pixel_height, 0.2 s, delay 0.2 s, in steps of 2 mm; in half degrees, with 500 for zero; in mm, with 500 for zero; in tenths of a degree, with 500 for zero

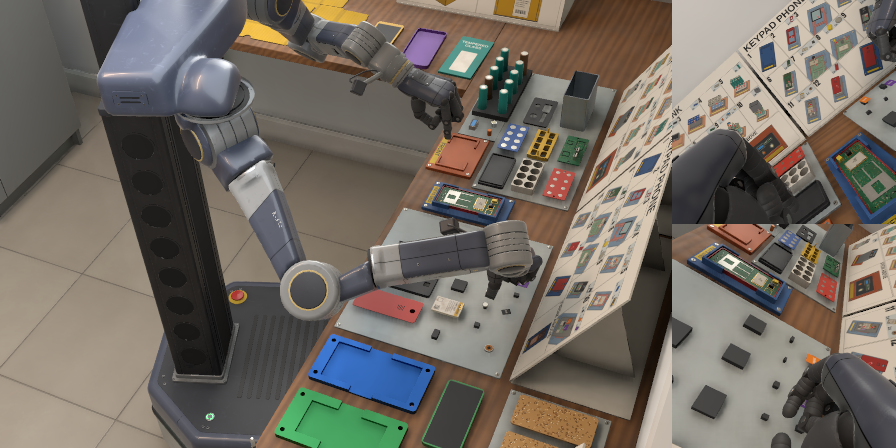R 204 1196 1080, -15 99 1, 48 6 88, 6, tips 17 32 106, 18 62 108, 6 44 74, -10 40 66, -21 39 60. L 147 1126 1427, 34 92 -19, -80 39 46, 0, tips 21 -44 81, 17 -47 124, 6 -44 74, -10 -40 66, -22 -38 59. Base. Camera 1992, -4 69 72, 100 6 0

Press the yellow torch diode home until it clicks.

R494299397499501501501t500501500i500500500m500500500r500500499l499500499 L478164418490494482500t500500500i500500501m500500500r500500501l500500500 B500500500
